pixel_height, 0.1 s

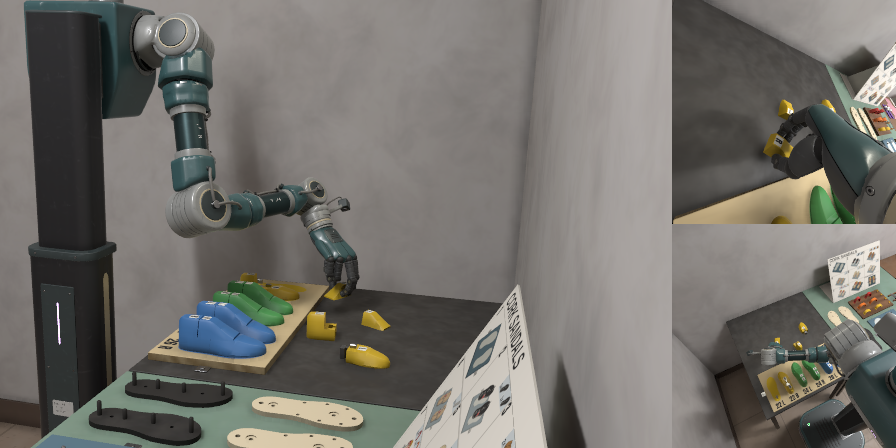R 25 458 1437, 0 100 1, 67 0 -74, 25, tips 15 27 124, 24 67 125, 7 67 125, -10 40 60, -21 40 54. Base. Camera 511, 1 21 98, 100 -4 0

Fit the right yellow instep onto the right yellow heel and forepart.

R331275079500474500485t502518494i499490497m500491497r500501498l500501498 B500500500
